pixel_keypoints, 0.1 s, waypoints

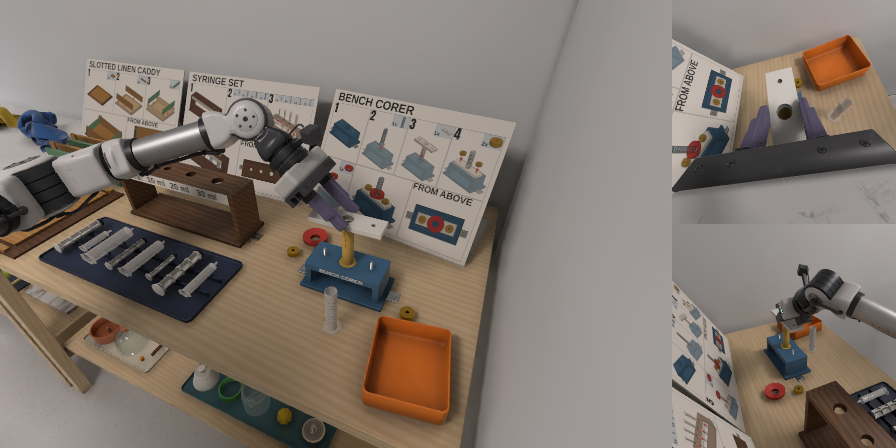R 17 -15 622, 70 70 14, -41 55 -72, 41. Base. Camera 529, -1 -80 -60

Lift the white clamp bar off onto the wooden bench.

R419410472478474468464499478 B500500500
